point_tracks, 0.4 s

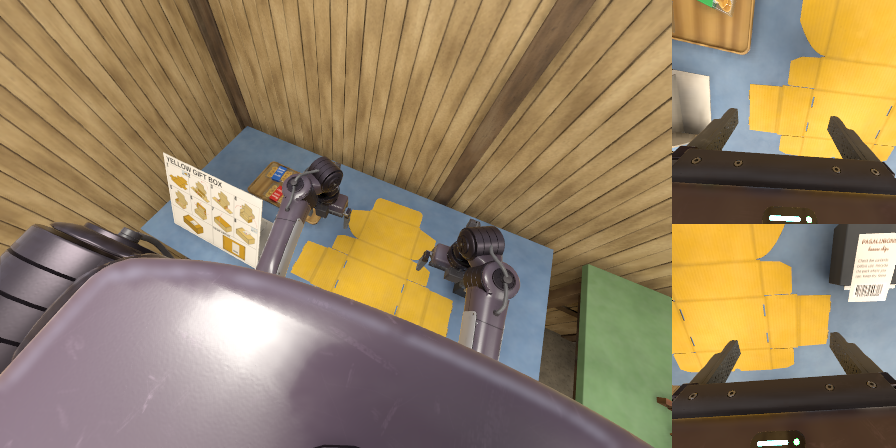R 291 139 672, 0 48 88, 93 33 -18, 110. L -25 -18 763, 0 48 88, 93 33 -18, 110. Base. Camera 878, 0 -48 -88
0: (459.4, 257.7, 0.567)
1: (416.8, 264.6, 0.684)
2: (463.9, 282.0, 0.660)
10: (325.7, 195.1, 0.658)
11: (346.3, 224.2, 0.751)
12: (308.3, 210.6, 0.775)
base: (0.000, 0.000, 0.000)

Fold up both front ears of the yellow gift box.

0: (453.4, 279.7, 0.585)
1: (419.7, 285.3, 0.699)
2: (451.3, 297.7, 0.682)
10: (318.8, 216.8, 0.673)
11: (333.9, 240.7, 0.770)
12: (308.4, 230.9, 0.786)
